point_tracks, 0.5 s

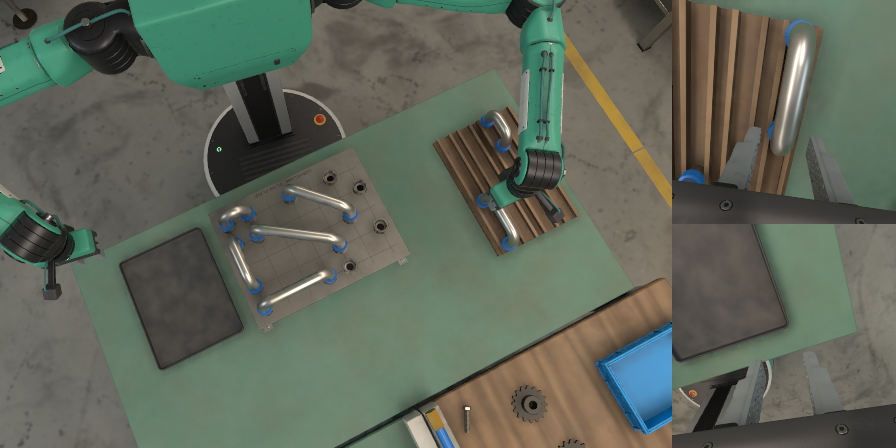R -534 71 1061, 0 23 97, -95 29 -7, 35. L 387 -54 1139, 0 24 97, -90 43 -10, 42. Base. Camera 2081, -1 -24 -97
0: (57.9, 245.7, 0.945)
1: (101.1, 252.0, 1.063)
2: (75.9, 259.5, 1.060)
10: (520.2, 183.3, 1.022)
11: (489.9, 205.4, 1.135)
12: (513.0, 193.9, 1.142)
base: (0.000, 0.000, 0.000)

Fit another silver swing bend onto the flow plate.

0: (58.0, 246.0, 0.945)
1: (101.2, 252.2, 1.063)
2: (76.0, 259.8, 1.060)
10: (520.8, 200.8, 1.053)
11: (491.1, 220.5, 1.166)
12: (513.8, 209.3, 1.172)
